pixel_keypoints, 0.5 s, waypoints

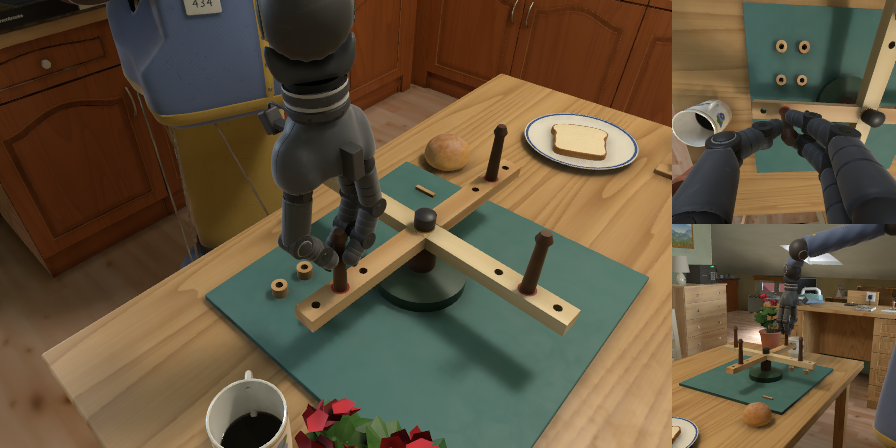R -1 28 575, 9 75 66, 73 -50 47, 0, tips 0 -12 177, 15 11 178, -15 9 178. Camera 577, -2 -76 -65

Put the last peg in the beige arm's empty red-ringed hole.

R487406503484551493512522511t500488500i500512500m500514500
